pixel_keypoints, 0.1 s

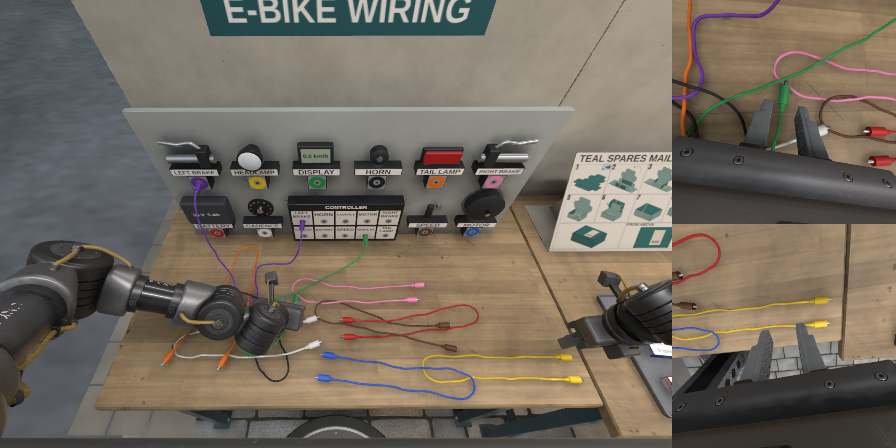R 490 242 626, -1 54 84, 99 -8 7, 28. L -118 207 783, 12 5 99, 98 16 -13, 28. Base. Head 0 52. Camera 1595, 0 -62 -78

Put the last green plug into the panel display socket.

R782652500 L444631542465617536448613536 B500500500
